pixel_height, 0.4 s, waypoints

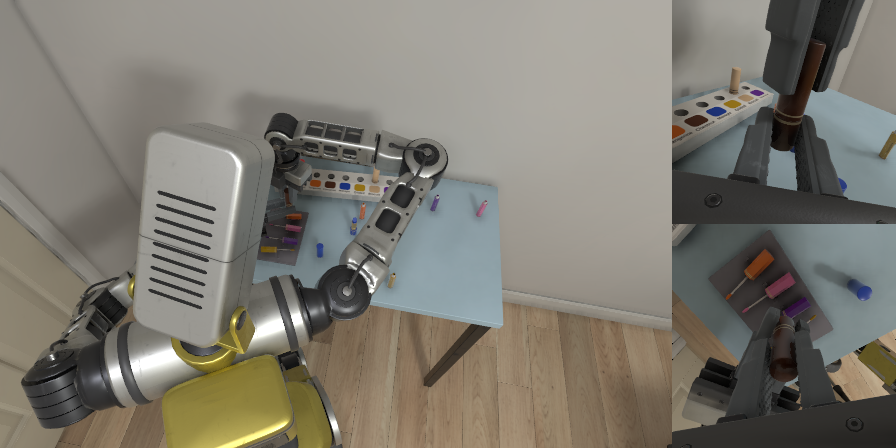R -91 817 619, 0 100 0, 85 0 -52, 18. L -91 862 618, 94 2 34, 34 -1 -94, 18. Base. Camera 999, 3 84 55, 100 -3 0

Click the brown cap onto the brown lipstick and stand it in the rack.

R288198164500500499482 L289202149501500498482 B500500500
